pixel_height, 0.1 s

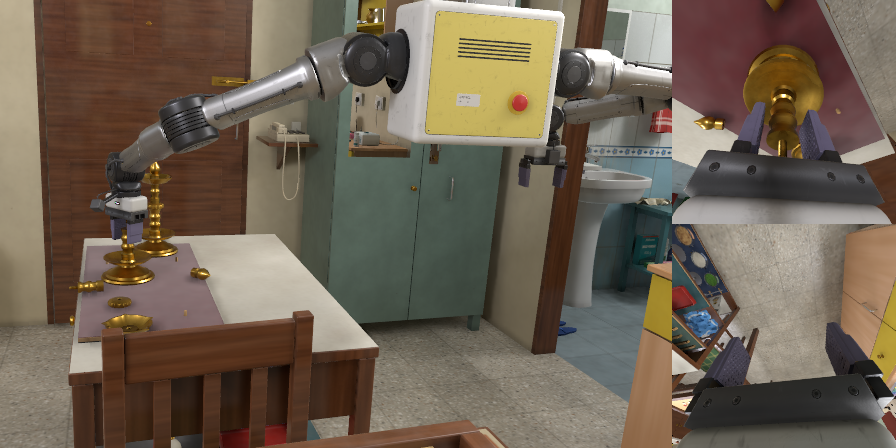R 575 271 1754, 0 100 0, 97 0 25, 94. L -491 440 1567, 0 100 0, -84 0 55, 45. Base. Camera 560, 1 23 97, 100 -6 0

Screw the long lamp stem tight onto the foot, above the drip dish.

R540181288 L126235120500441500500 B500500500
